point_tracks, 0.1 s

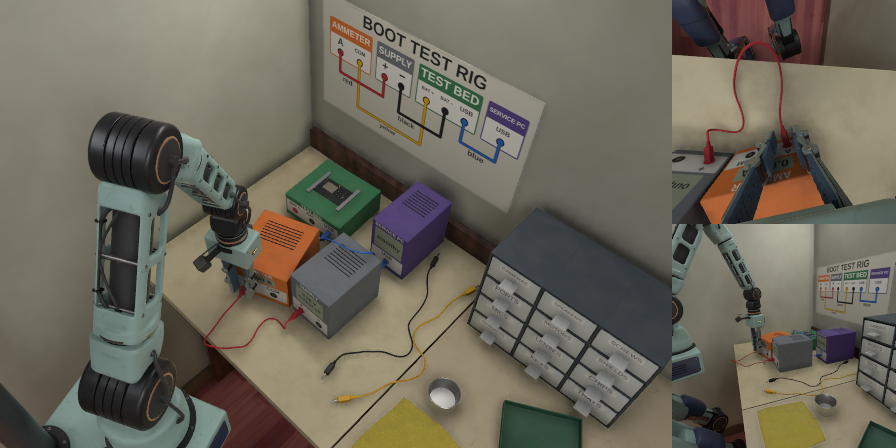R -206 136 1321, -1 64 77, -91 -33 26, 28. Base. Camera 1902, 1 -64 -76
0: (234.5, 252.0, 1.229)
1: (250.4, 289.0, 1.315)
2: (231.6, 281.3, 1.328)
base: (0.000, 0.000, 0.000)

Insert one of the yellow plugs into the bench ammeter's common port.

0: (237.0, 247.1, 1.197)
1: (253.1, 285.4, 1.283)
2: (233.9, 277.4, 1.296)
